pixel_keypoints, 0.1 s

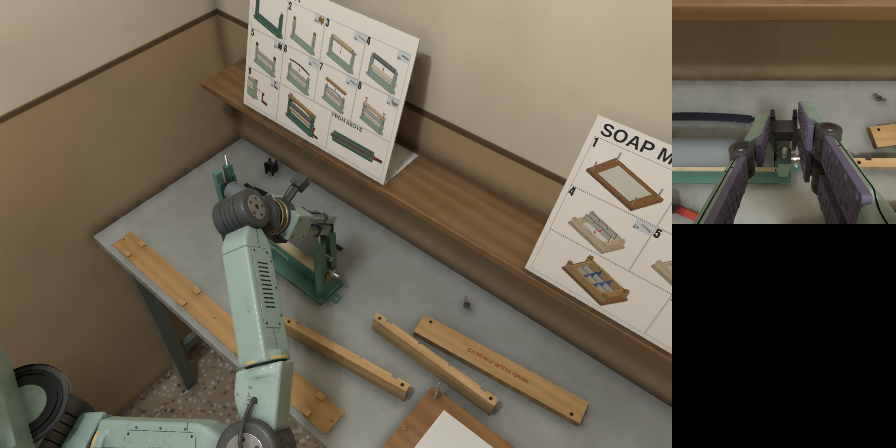R -33 -9 1132, 50 3 87, 75 49 -45, 24. Base. Camera 1911, -2 -66 -75

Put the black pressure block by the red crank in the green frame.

R450498513480497507487504517
